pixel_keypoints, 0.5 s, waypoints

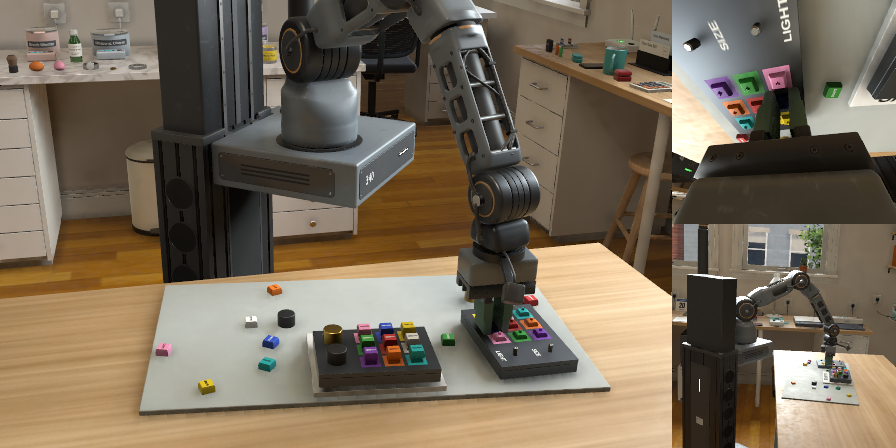R 219 135 1116, -1 92 39, -98 7 -18, 14. Base. Camera 1392, 1 -92 -38

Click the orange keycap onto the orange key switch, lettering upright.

R662523499671637500638642498 B500500500
